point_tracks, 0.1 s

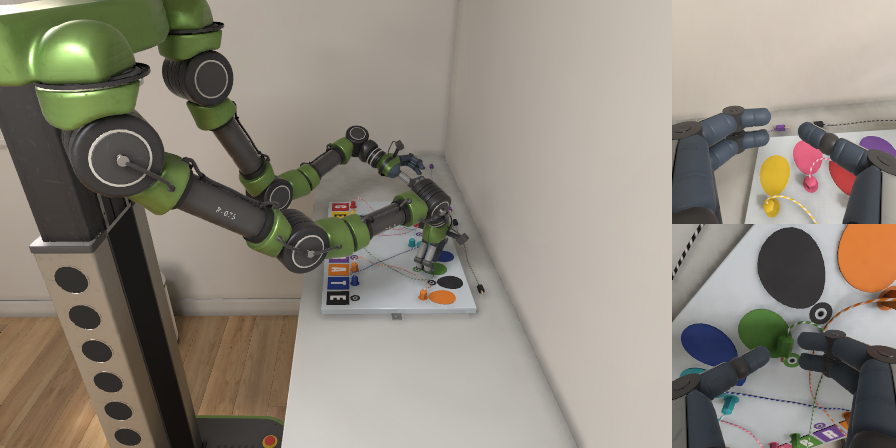R 248 108 1269, -3 86 51, -58 40 -71, 25, tips 0 -22 129, 12 21 130, -12 21 131. L 272 -152 1506, 95 25 22, -2 70 -72, 25, tips 0 22 130, 12 -20 130, -12 -21 130. Base. Camera 1629, -3 -87 -50
0: (435.8, 225.1, 1.208)
1: (433.4, 260.5, 1.285)
2: (425.8, 268.5, 1.253)
3: (0.000, -0.022, 0.129)
4: (0.012, 0.021, 0.130)
5: (-0.012, 0.021, 0.131)
10: (387.1, 163.3, 1.480)
11: (423.5, 178.4, 1.489)
12: (421.9, 169.4, 1.522)
13: (0.000, 0.022, 0.130)
14: (0.012, -0.020, 0.130)
15: (-0.012, -0.021, 0.130)
base: (0.000, 0.000, 0.000)

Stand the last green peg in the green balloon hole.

0: (435.1, 231.0, 1.216)
1: (432.9, 265.8, 1.294)
2: (425.3, 273.9, 1.262)
5: (-0.012, 0.020, 0.131)
10: (387.0, 163.3, 1.479)
11: (423.5, 178.4, 1.489)
12: (421.9, 169.3, 1.522)
